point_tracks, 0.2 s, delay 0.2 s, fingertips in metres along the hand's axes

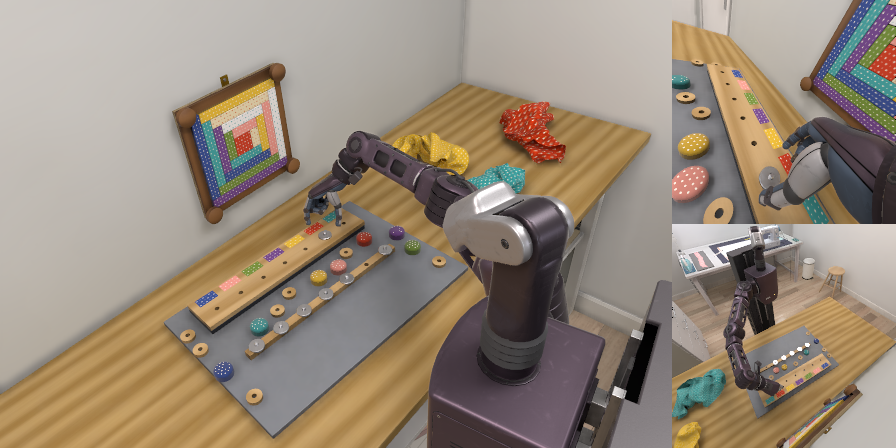R -30 -7 1283, 3 92 40, -98 -5 19, 38, tips 13 5 105, 13 75 106, 5 36 68, -8 34 55, -19 34 49. Base. Camera 881, -9 -77 -63
0: (320.1, 170.8, 1.236)
1: (334.6, 220.6, 1.278)
2: (310.1, 219.4, 1.289)
3 thumb: (0.013, 0.005, 0.105)
4 index: (0.013, 0.075, 0.106)
5 middle: (0.005, 0.036, 0.068)
6 ring: (-0.008, 0.034, 0.055)
7 little: (-0.019, 0.034, 0.049)
base: (0.000, 0.000, 0.000)

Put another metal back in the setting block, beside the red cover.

0: (320.0, 170.8, 1.236)
1: (343.4, 221.0, 1.274)
2: (301.3, 219.0, 1.293)
3 thumb: (0.013, -0.010, 0.104)
4 index: (0.020, 0.089, 0.105)
5 middle: (0.005, 0.087, 0.105)
7 little: (-0.018, 0.034, 0.048)
